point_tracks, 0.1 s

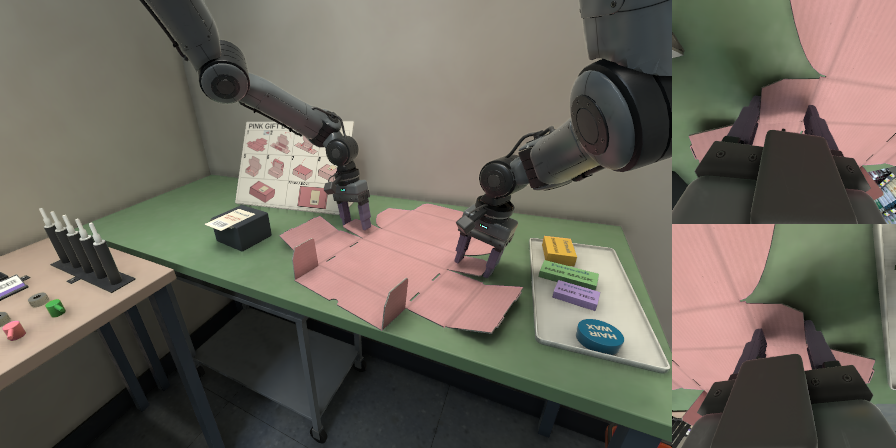R 303 86 732, -5 84 54, 72 40 -56, 56. L 58 -2 950, 20 93 32, 70 10 -71, 63. Base. Camera 445, -7 -89 -44
0: (489.7, 215.6, 0.666)
1: (457.2, 254.2, 0.753)
2: (490.3, 270.5, 0.710)
10: (347.6, 181.7, 0.911)
11: (366.7, 223.9, 0.920)
12: (344.9, 221.1, 0.979)
base: (0.000, 0.000, 0.000)

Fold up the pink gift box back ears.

0: (488.5, 202.2, 0.658)
1: (452.4, 239.7, 0.747)
2: (481.5, 256.4, 0.712)
10: (348.5, 172.3, 0.896)
11: (369.3, 213.9, 0.900)
12: (350.4, 214.3, 0.953)
